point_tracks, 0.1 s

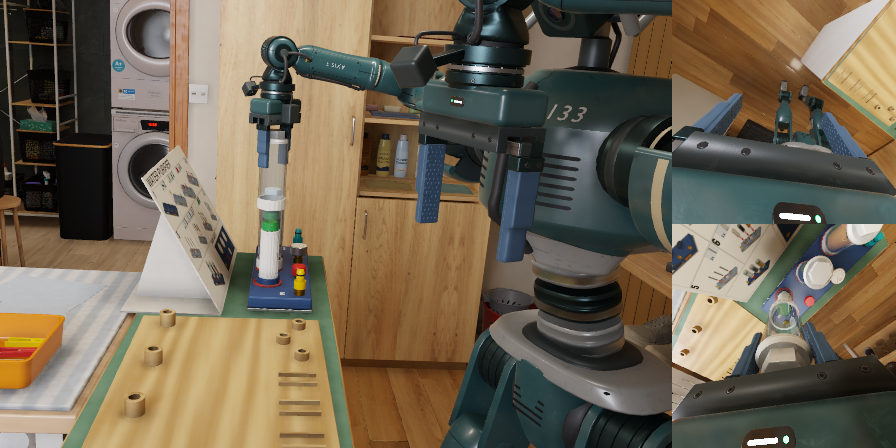R -125 -128 1328, -8 96 25, 51 -18 84, 56. L 113 2 577, -7 96 25, -43 -26 86, 110. Base. Camera 515, 7 -96 -25
0: (275.6, 98.0, 1.298)
1: (261.0, 160.8, 1.296)
2: (283.4, 157.0, 1.360)
10: (482.1, 84.9, 0.547)
11: (423.7, 207.6, 0.634)
12: (514.2, 247.2, 0.521)
base: (0.000, 0.000, 0.000)

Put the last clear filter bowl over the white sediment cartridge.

0: (275.7, 109.5, 1.302)
1: (261.8, 171.8, 1.304)
2: (282.4, 167.8, 1.363)
10: (482.3, 85.0, 0.547)
11: (423.8, 207.7, 0.634)
12: (514.4, 247.2, 0.521)
